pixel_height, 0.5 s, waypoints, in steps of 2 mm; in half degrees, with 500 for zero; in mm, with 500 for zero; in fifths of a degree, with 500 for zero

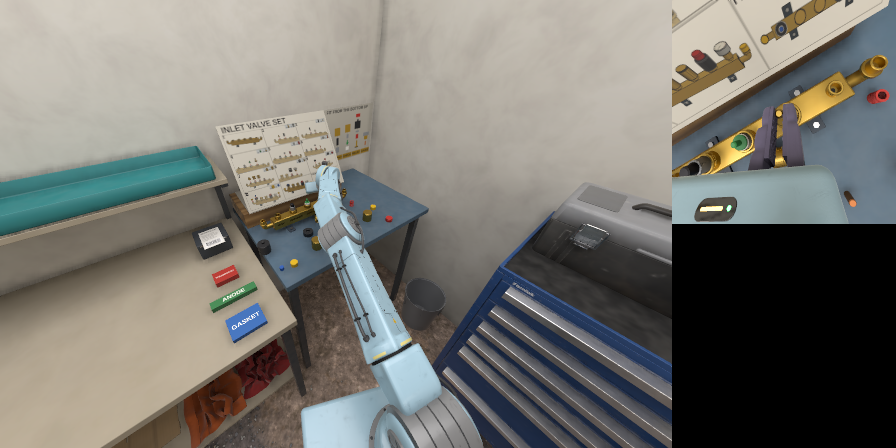R -67 514 904, -19 67 72, 96 -1 27, 8. Head -13 38. Camera 1461, 0 62 78, 100 0 0

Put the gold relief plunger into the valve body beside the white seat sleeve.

R321191467500500500492 E500499
